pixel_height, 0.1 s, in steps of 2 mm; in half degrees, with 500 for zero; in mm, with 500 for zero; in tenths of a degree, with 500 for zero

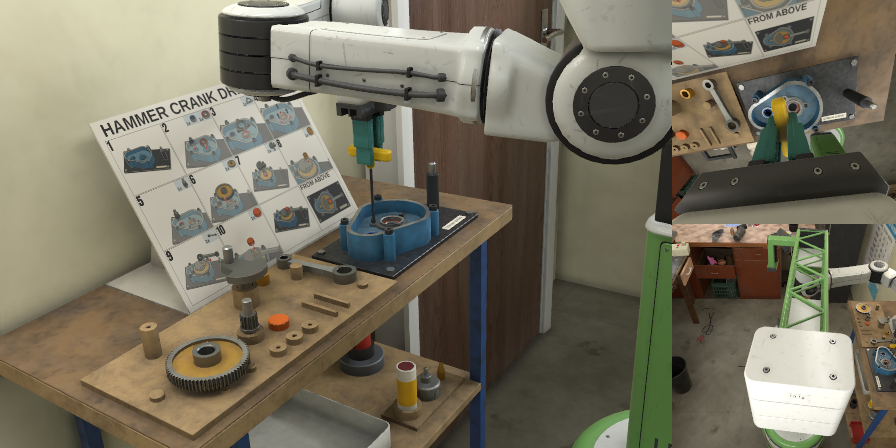R 29 363 1147, 0 100 0, 62 0 79, 15. Base. Camera 1376, -3 38 92, 100 7 0

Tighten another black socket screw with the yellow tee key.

R369155506500556500485 B500500500
